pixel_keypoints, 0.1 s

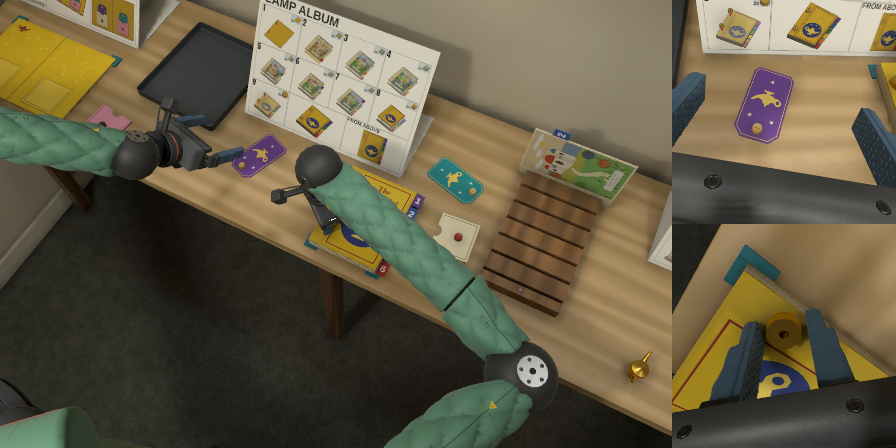R -26 -5 1304, 3 47 88, -39 -81 44, 33. L -242 -180 1245, 57 -28 77, 74 59 -33, 110. Base. Camera 1193, -3 -46 -89

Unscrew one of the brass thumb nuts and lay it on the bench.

R484453500486512500489479501 L337383500 B500500500
